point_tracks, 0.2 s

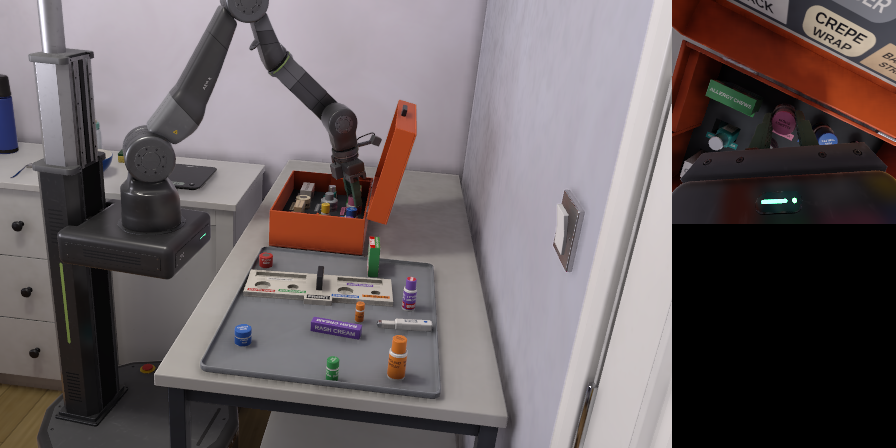R 50 -67 1760, 18 86 47, 40 37 -84, 32. Camera 1511, 6 -92 -38
0: (345.8, 157.4, 1.704)
1: (349.5, 194.8, 1.782)
2: (357.7, 201.4, 1.739)

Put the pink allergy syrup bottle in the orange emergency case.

0: (345.8, 157.3, 1.704)
1: (348.8, 194.1, 1.786)
2: (358.4, 202.0, 1.735)
